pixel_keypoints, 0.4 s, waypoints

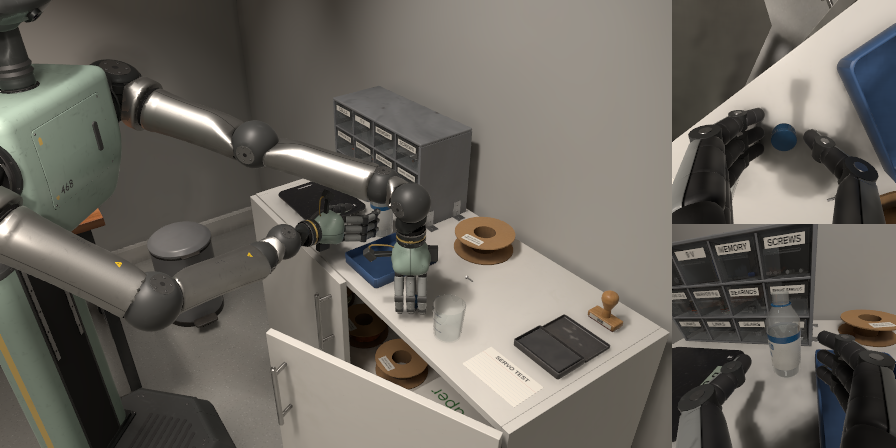R 57 -23 1408, 73 -26 63, 68 37 -64, 76, tips 0 -48 145, 23 46 146, 0 46 146, -23 46 146. L 160 156 1242, 7 84 53, 13 -54 83, 45, tips 0 32 145, 23 -30 147, 0 -31 147, -23 -31 147. Camera 1621, -5 -84 -53

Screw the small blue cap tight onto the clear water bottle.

R503495526523466526553487524t500499500i500500500m500500500r500500500 L573539500574598495573619506t500491500i500508500m500508500r500508500
